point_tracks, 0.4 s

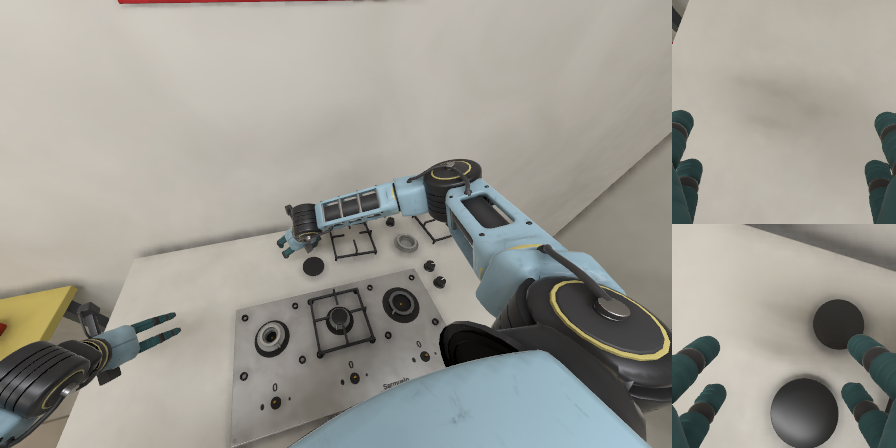R -122 63 720, -25 31 92, 84 -40 36, 81, tips 18 -49 131, 19 49 131, -19 49 132, -19 -49 131. L -434 254 493, -24 26 93, 87 -36 33, 112, tips 19 66 131, 19 -66 131, -19 -66 131, -19 66 131. Base. Camera 670, 0 -67 -74
0: (301.2, 232.4, 0.610)
1: (282.6, 249.7, 0.701)
2: (311.0, 235.9, 0.738)
3: (0.018, -0.049, 0.131)
4: (0.019, 0.049, 0.131)
5: (-0.019, 0.049, 0.132)
6: (-0.019, -0.049, 0.131)
10: (97.0, 353.7, 0.381)
11: (171.2, 323.1, 0.515)
12: (101.6, 354.6, 0.472)
13: (0.019, 0.066, 0.131)
14: (0.019, -0.066, 0.131)
15: (-0.019, -0.066, 0.131)
16: (-0.019, 0.066, 0.131)
base: (0.000, 0.000, 0.000)

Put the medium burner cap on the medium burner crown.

0: (313.9, 212.8, 0.675)
1: (293.3, 233.4, 0.757)
2: (316.2, 218.4, 0.805)
6: (-0.019, -0.050, 0.131)
10: (97.3, 353.5, 0.381)
11: (171.4, 322.9, 0.515)
12: (101.8, 354.5, 0.472)
